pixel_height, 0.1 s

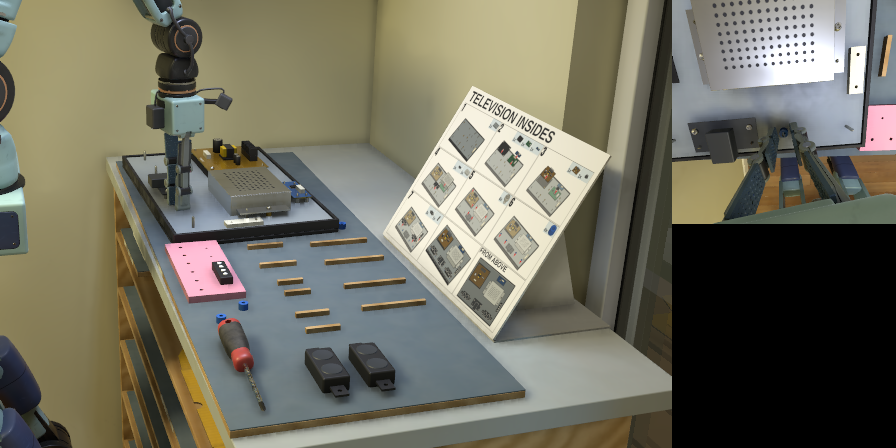R -251 588 1685, 0 100 0, 53 0 -85, 22. Base. Camera 644, 1 35 94, 100 -4 0

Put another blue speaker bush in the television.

R178189067 B500500500
